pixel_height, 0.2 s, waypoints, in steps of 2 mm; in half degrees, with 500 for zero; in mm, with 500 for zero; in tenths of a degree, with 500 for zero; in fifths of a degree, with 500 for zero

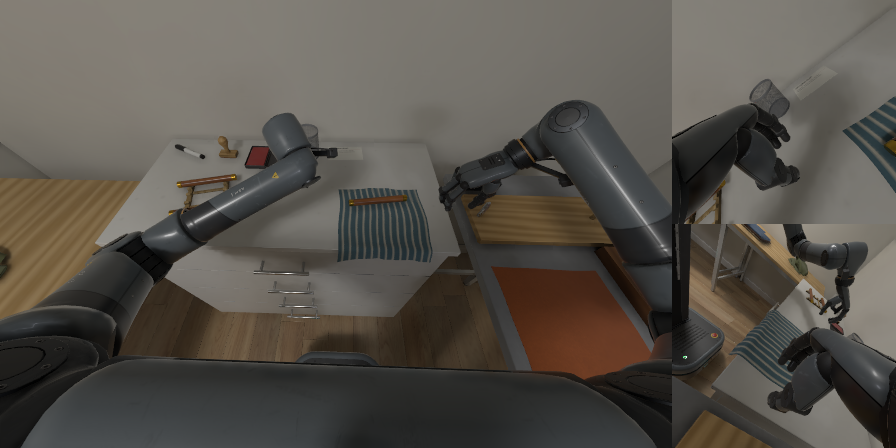R 309 426 360, -1 100 0, -100 -1 2, 43, tips 17 17 124, 26 77 125, 6 76 124, -13 40 67. L -85 448 484, 0 100 0, 6 0 -100, 40, tips 17 -19 124, 26 -75 125, 6 -75 125, -13 -40 67. Base. Head 2 55. Camera 1394, 0 82 57, 100 0 0

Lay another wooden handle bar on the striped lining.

R460203484500500500499t500500500i500500500m500501500r500499499 L287171476499498500501t500500500i500500500m500500500r500500500
